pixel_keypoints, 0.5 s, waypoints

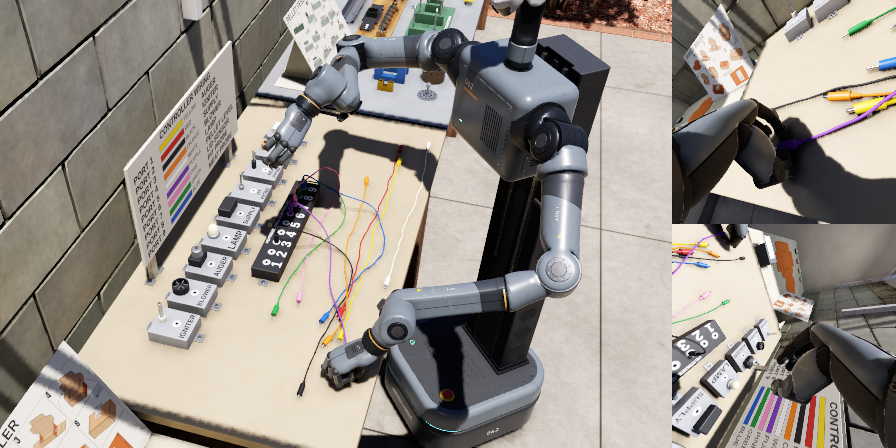R -152 -164 1775, -62 49 61, -21 64 -73, 25, tips 17 26 123, 25 68 125, 6 68 124, -13 40 67. L 16 351 1655, -5 75 66, 98 -11 19, 1, tips 17 -32 107, 25 -56 109, 6 -44 66, -13 -41 58. Base. Camera 1361, 3 -75 -66

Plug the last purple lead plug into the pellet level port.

R487369483460400485455420482t501500500i500500500m500500500r500500500 L509660474508700484502701485t502488496i499510495m500499498r500499499 B500500500
